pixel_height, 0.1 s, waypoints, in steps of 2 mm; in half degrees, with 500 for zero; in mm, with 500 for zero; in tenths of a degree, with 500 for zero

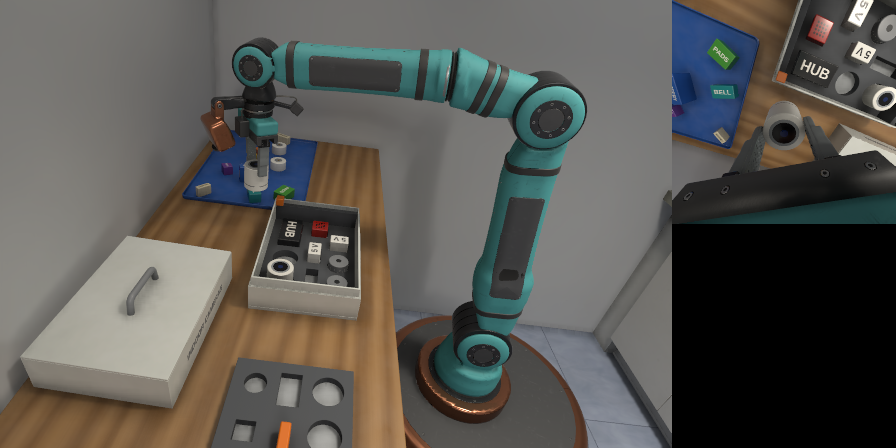R -129 439 864, 0 100 1, 53 1 -85, 53. Base. Camera 1442, 7 55 83, 99 -12 0

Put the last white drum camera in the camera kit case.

R269178501500515500494 B500500500
